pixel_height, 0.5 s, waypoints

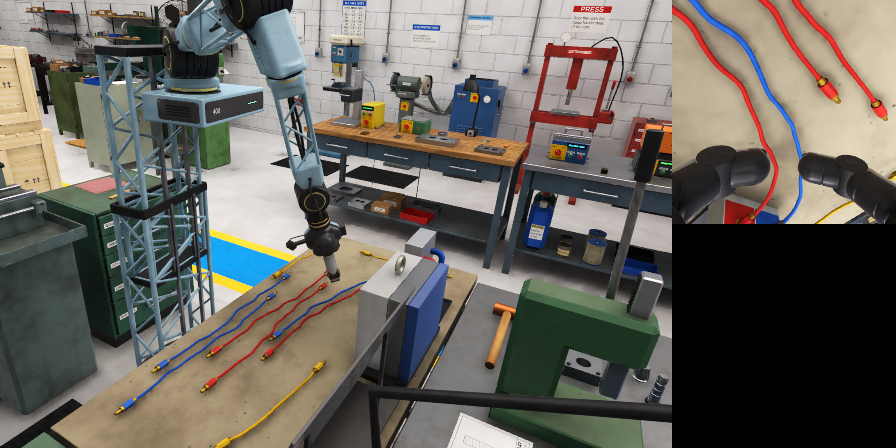R 20 640 1131, 23 94 25, -23 -20 95, 20, tips 0 -23 158, 30 125 157, 0 21 160, -30 125 157. Base. Camera 746, 2 40 92, 100 -5 0

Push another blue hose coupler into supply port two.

R287273105493436489501t500500500i500500500m500500500r500500500
